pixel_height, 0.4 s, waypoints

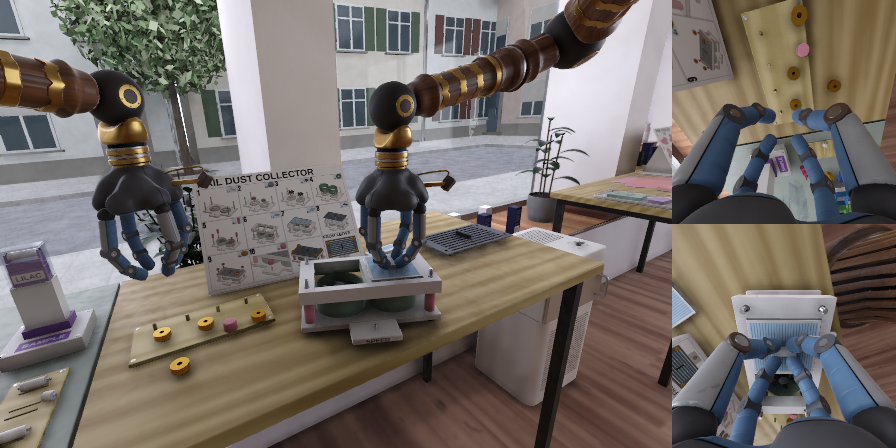R 94 266 582, -1 100 0, -64 -1 -76, 19, tips 0 -19 178, 18 -1 178, 0 19 178, -19 0 178. L -341 231 531, 1 100 0, 86 0 -50, 40, tips 0 30 179, 30 0 179, 0 -30 179, -30 0 179. Base. Camera 378, -2 31 95, 100 6 0

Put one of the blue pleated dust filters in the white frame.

R390261102500501499485t500502499i498502499m502496498r504498499 L157263148500501501501t500501500i500500500m500500500r499500500 B500500500
